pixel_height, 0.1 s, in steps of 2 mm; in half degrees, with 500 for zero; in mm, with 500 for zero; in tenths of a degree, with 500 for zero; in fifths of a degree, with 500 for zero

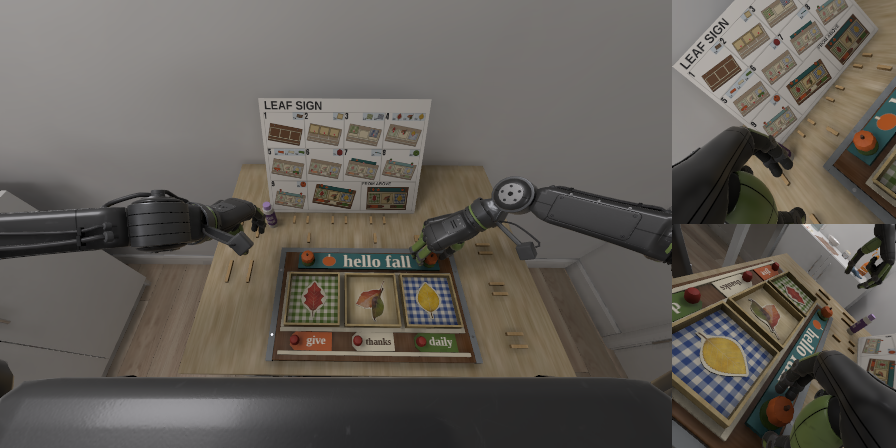R 232 557 278, 0 100 -1, -99 0 -12, 41, tips 15 19 124, 24 75 125, 6 75 125, -10 40 66, -22 39 59. L -184 473 281, 0 100 0, -32 0 -95, 41, tips 15 -19 124, 24 -75 125, 6 -75 125, -10 -40 66, -21 -39 60. Base. Head 0 56. Camera 1405, 0 83 56, 100 0 0

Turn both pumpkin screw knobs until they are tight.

R430256423500450501501t500500500i500501500m500501500r500500500l500500500 L261239462500481500501t500500500i500500500m500500500r500500500l500500500 B500500500 E501500
